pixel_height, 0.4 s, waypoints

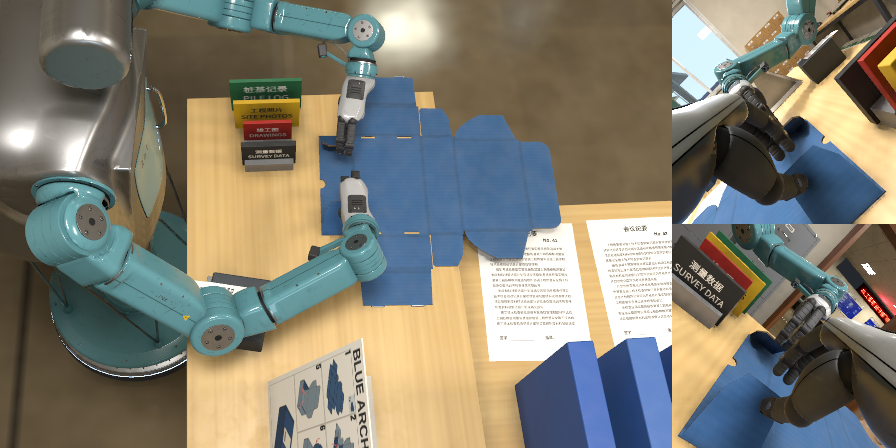R 112 1396 683, 0 91 41, 0 -41 91, 28, tips 15 26 125, 21 68 125, 4 68 125. L 106 1396 812, -5 91 -41, 11 41 91, 28, tips 15 -25 124, 21 -68 125, 4 -68 125. Base. Camera 1453, 6 91 41, 100 -6 0

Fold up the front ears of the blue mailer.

R345197029507500500498t500502500i500500500m500500500 L342156030493504501499t500499500i500500500m500500500 B500500500
